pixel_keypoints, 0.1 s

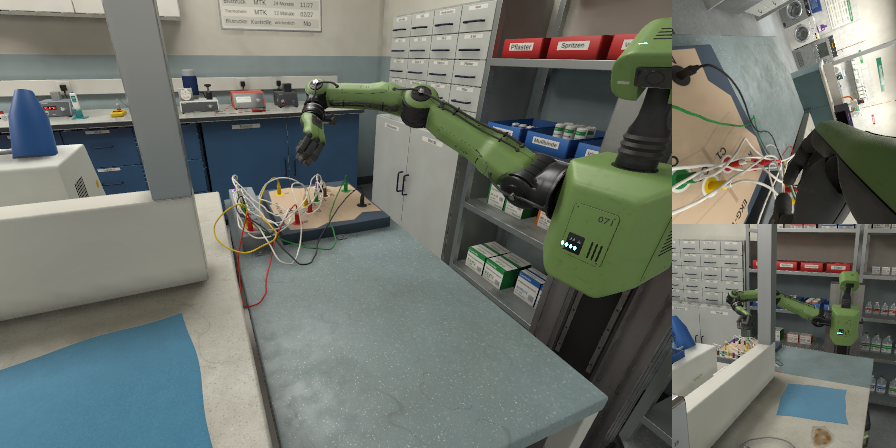R -95 -159 913, -51 85 12, 41 36 -84, 3, tips 18 34 105, 18 60 107, 6 44 74, -10 40 65. Base. Camera 411, 1 -89 -45

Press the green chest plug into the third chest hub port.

R477347477454404497455409488t499498501i499502501m500500501r500500501 B500500500
